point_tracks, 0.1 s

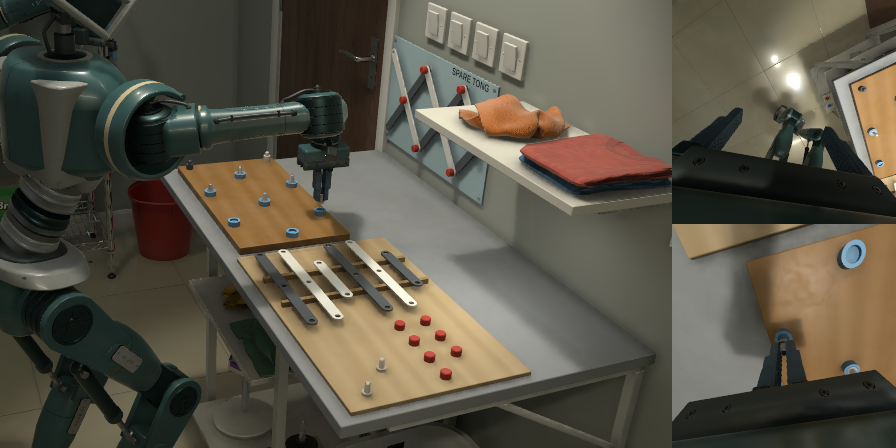R -35 -68 2040, -7 90 42, -91 12 -41, 8. L -602 -372 2161, -7 90 42, 96 17 -21, 110. Base. Camera 862, 7 -91 -42
0: (323.3, 144.8, 1.990)
1: (325.5, 193.1, 2.046)
2: (314.2, 194.4, 2.035)
10: (86.6, 22.0, 2.111)
11: (113.2, 74.7, 2.148)
12: (65.2, 67.5, 2.175)
base: (0.000, 0.000, 0.000)

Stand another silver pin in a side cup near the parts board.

0: (323.3, 151.0, 1.996)
1: (323.9, 199.2, 2.050)
2: (315.8, 200.2, 2.042)
10: (86.6, 22.1, 2.111)
11: (113.2, 74.7, 2.148)
12: (65.2, 67.6, 2.176)
